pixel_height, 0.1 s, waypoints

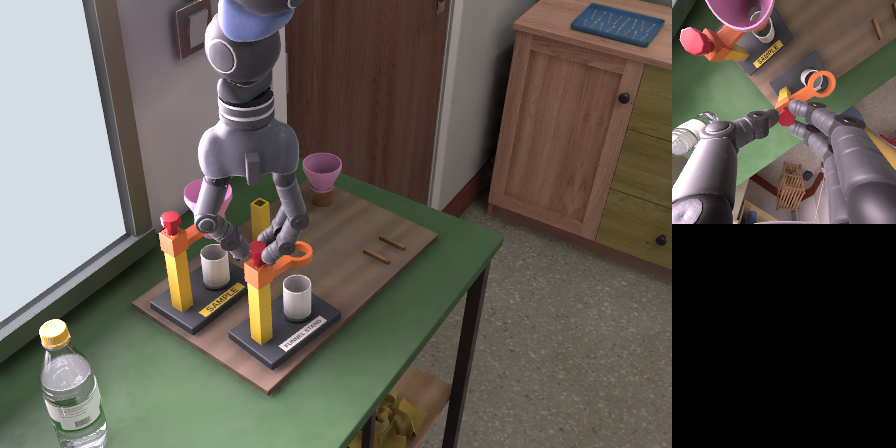R -89 612 742, 0 100 0, 98 0 20, 11, tips 0 -17 176, 15 15 177, -15 17 177. Base. Camera 804, 1 62 79, 100 -2 0

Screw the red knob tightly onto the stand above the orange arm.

R254242191500569500489t500529485i500478490m500477490 B500501501
